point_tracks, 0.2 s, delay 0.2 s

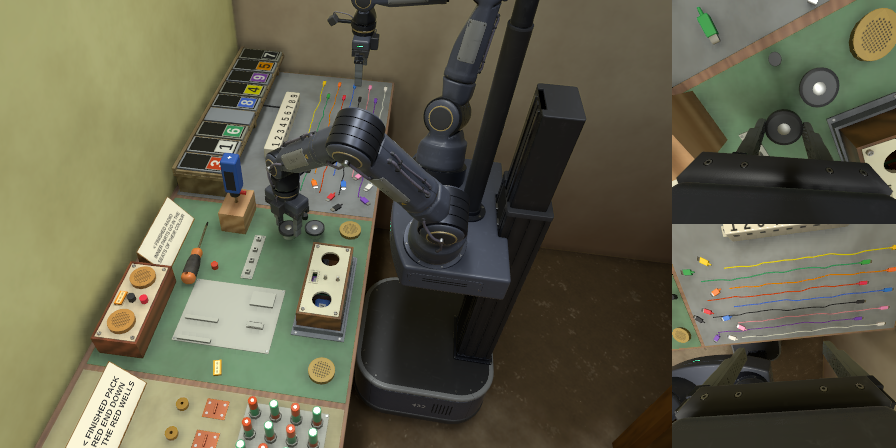R 74 -447 1532, -1 69 72, 17 -71 68, 110. L -127 6 1394, -2 69 72, 78 46 -42, 52. Base. Camera 1890, 2 -69 -72
0: (362.2, 31.1, 1.445)
1: (357.0, 81.9, 1.488)
2: (363.0, 59.2, 1.576)
10: (285.3, 192.2, 1.307)
11: (297.7, 231.5, 1.379)
12: (277.5, 219.0, 1.409)
base: (0.000, 0.000, 0.000)

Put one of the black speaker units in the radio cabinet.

0: (362.4, 31.1, 1.445)
1: (357.1, 81.9, 1.487)
2: (363.1, 59.2, 1.576)
10: (293.6, 196.3, 1.226)
11: (305.9, 235.9, 1.302)
12: (285.0, 226.3, 1.323)
